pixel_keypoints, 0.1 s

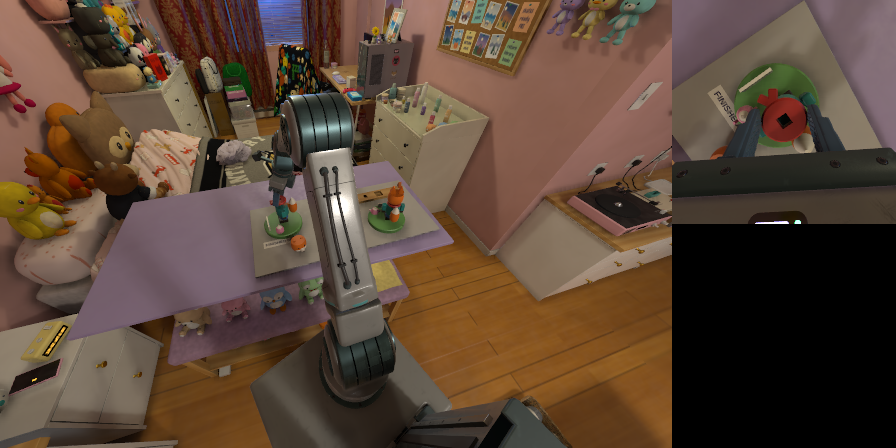R -211 -96 824, -28 62 73, 15 -73 67, 49. Camera 681, 0 -68 -73

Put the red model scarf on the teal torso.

R445423505440469511445455499
